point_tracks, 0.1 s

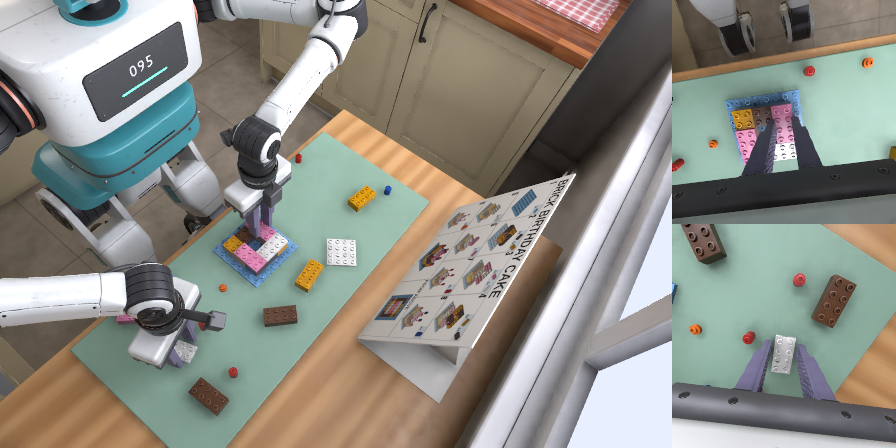R -278 226 818, -12 53 84, -32 78 -54, 40. L -158 2 946, -12 53 84, 62 -62 48, 25. Base. Camera 866, 12 -53 -84
0: (168.4, 325.3, 0.717)
1: (189.3, 332.7, 0.834)
2: (172.8, 363.3, 0.802)
10: (258.1, 190.1, 0.845)
11: (266.9, 217.5, 0.957)
12: (252.0, 230.8, 0.935)
base: (0.000, 0.000, 0.000)

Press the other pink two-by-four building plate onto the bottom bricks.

0: (168.4, 325.5, 0.717)
1: (184.0, 342.8, 0.823)
2: (178.5, 353.0, 0.812)
10: (258.0, 190.5, 0.846)
11: (268.7, 216.3, 0.960)
12: (250.1, 232.8, 0.933)
